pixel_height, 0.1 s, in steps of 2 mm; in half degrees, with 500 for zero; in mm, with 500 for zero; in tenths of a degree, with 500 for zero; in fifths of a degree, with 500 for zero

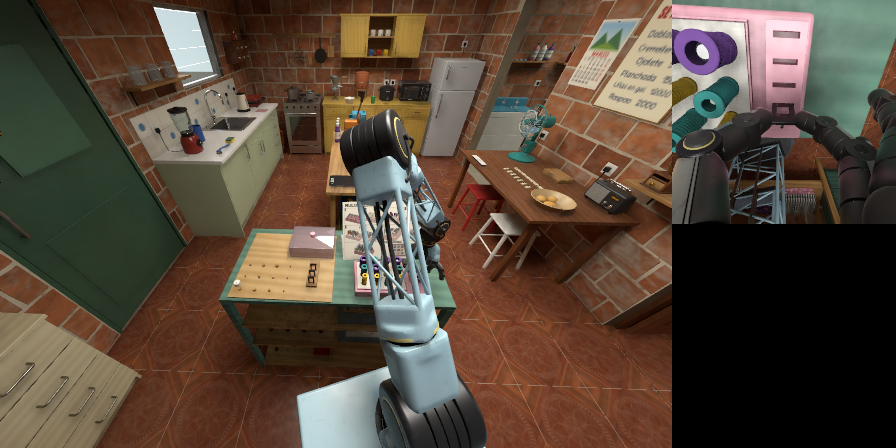R 357 794 612, 3 100 1, 100 -3 -4, 22, tips 0 -24 175, 30 95 175, 0 21 177, -30 95 176. Base. Head -15 41. Camera 1765, 0 65 76, 100 0 0

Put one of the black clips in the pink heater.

R416270484500500500485t500515494i500500500m500477491r500500500 B500500500
